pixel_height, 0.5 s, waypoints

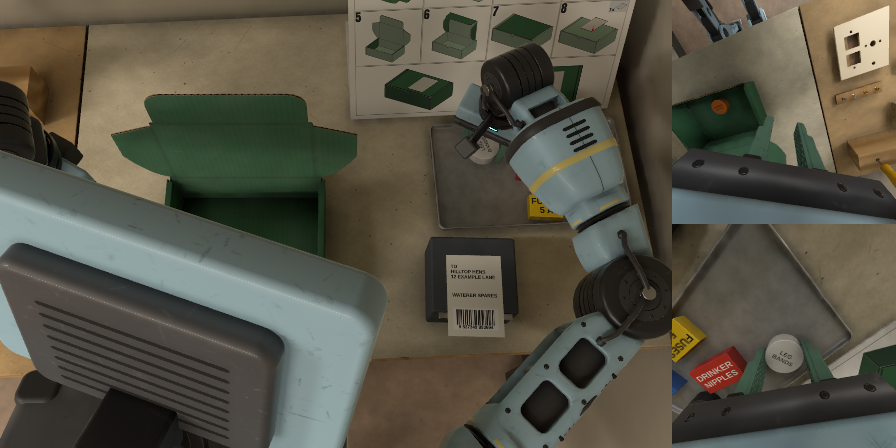R 218 956 463, -1 100 1, -89 -1 46, 47. L -336 775 300, 1 100 0, -87 0 50, 30. Base. Camera 978, -1 94 33, 100 1 0

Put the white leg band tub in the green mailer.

R484137057500500500494
